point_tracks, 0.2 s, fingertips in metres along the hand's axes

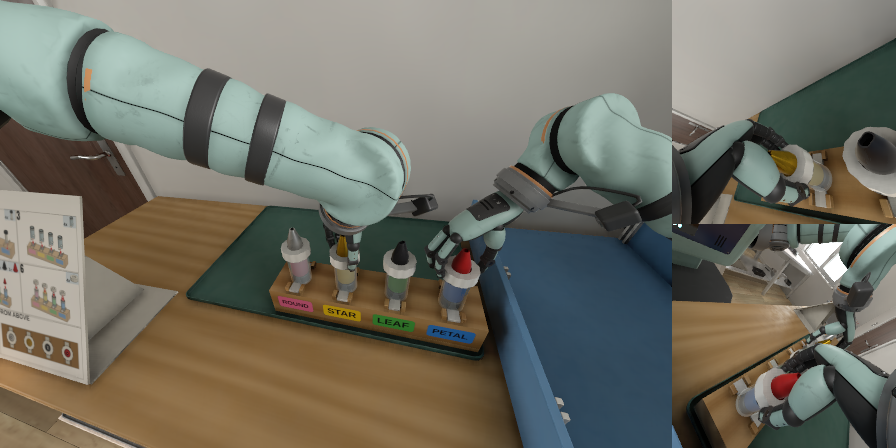R 183 65 362, 6 82 57, -100 6 1, 46, tips 13 9 105, 18 69 106, 3 67 105. L 13 47 404, 7 82 57, 36 52 -78, 47, tips 13 -9 105, 18 -69 105, 3 -68 105. Base. Head 14 21. Camera 1276, -6 -82 -57
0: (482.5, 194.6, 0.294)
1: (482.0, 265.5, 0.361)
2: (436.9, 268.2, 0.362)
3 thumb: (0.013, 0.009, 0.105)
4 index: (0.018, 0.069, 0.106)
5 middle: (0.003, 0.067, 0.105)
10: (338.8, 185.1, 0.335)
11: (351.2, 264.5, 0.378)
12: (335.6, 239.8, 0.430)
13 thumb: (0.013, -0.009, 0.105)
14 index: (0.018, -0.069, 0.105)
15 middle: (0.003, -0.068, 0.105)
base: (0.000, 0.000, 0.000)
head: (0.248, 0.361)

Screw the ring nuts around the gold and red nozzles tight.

0: (482.7, 194.7, 0.294)
1: (476.3, 266.0, 0.362)
2: (443.2, 267.9, 0.362)
3 thumb: (0.015, 0.034, 0.100)
4 index: (0.017, 0.054, 0.103)
5 middle: (0.003, 0.060, 0.103)
10: (339.3, 185.1, 0.335)
11: (349.0, 260.6, 0.385)
12: (337.9, 243.0, 0.423)
13 thumb: (0.015, -0.041, 0.097)
14 index: (0.017, -0.049, 0.101)
15 middle: (0.003, -0.058, 0.103)
head: (0.247, 0.359)
